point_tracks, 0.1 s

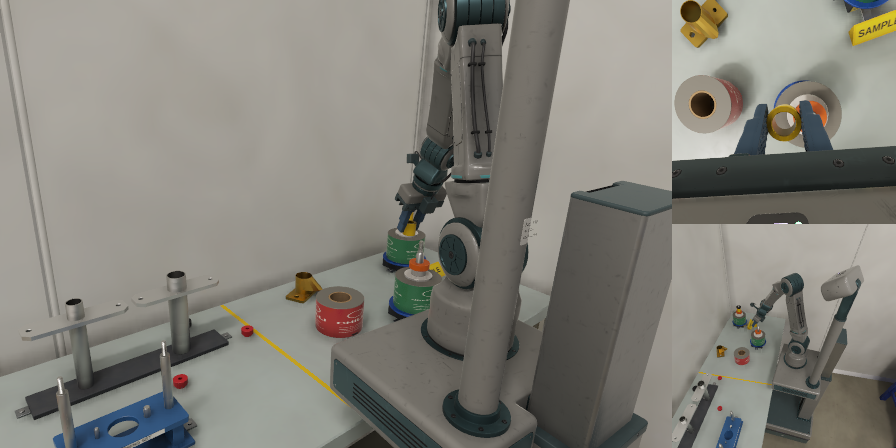R 181 4 1234, -22 74 63, 89 -10 44, 30. Base. Camera 654, 4 -94 -33
0: (423.8, 186.8, 1.158)
1: (399.1, 225.8, 1.223)
2: (415.7, 223.7, 1.245)
base: (0.000, 0.000, 0.000)

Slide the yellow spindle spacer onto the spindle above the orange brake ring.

0: (435.5, 189.6, 1.167)
1: (413.1, 227.6, 1.236)
2: (424.5, 226.0, 1.252)
